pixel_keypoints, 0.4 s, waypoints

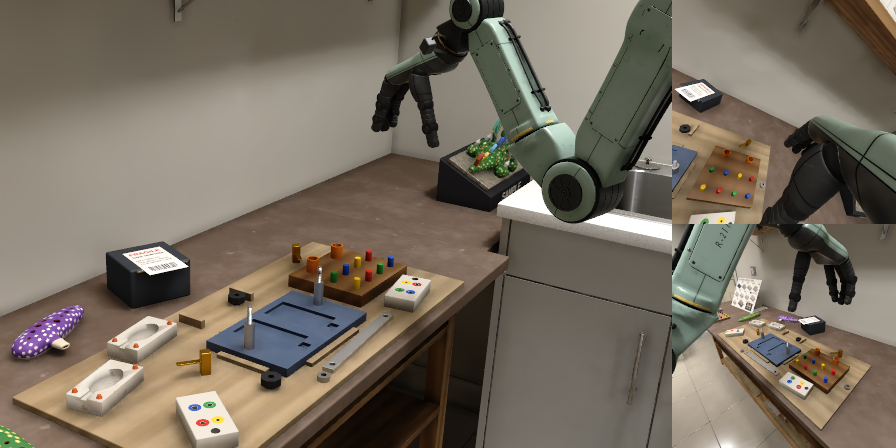R 126 -170 1567, -5 94 33, -64 -28 71, 115, tips 19 -13 148, 27 125 149, 5 126 150, -16 126 145. Base. Camera 1477, 5 -94 -33

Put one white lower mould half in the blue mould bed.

R573261500 B448500500
